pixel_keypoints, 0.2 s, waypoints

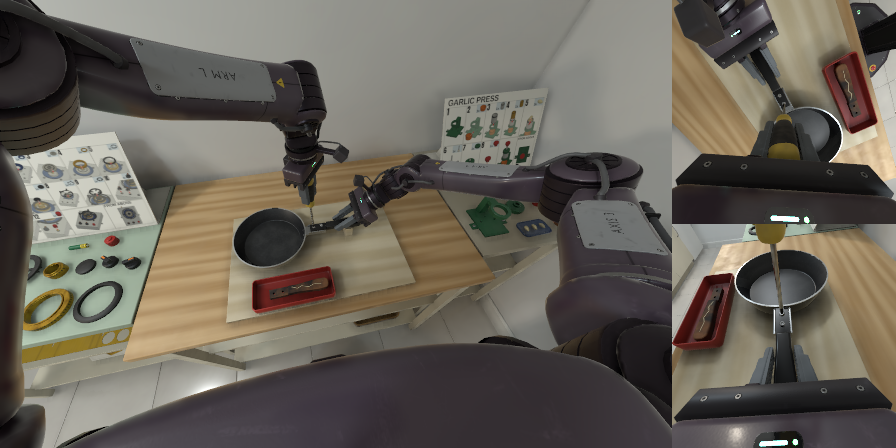R 7 -5 704, -75 51 42, -19 -78 59, 28. L -70 -76 583, 1 60 80, -37 75 -55, 29. Base. Camera 632, 0 -60 -80

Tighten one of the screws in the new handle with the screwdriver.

R532464502502499513501493489 L467397497470458510474451483 B500500500
